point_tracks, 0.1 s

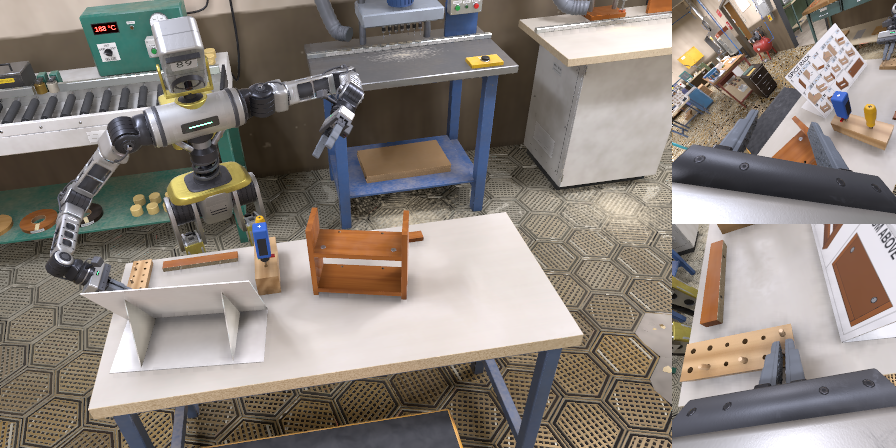R -639 209 1682, 75 45 48, 14 61 -78, 6. L -36 -211 1538, -39 82 -42, -46 22 86, 70. Base. Camera 1194, -7 -79 -62
0: (88.5, 275.3, 1.623)
1: (127.0, 288.4, 1.692)
2: (125.6, 294.4, 1.671)
10: (339.0, 116.1, 1.589)
11: (315.4, 152.9, 1.577)
12: (329.6, 142.2, 1.500)
base: (0.000, 0.000, 0.000)

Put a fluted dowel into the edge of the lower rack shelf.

0: (86.5, 271.2, 1.613)
1: (125.2, 285.1, 1.679)
2: (124.1, 289.8, 1.663)
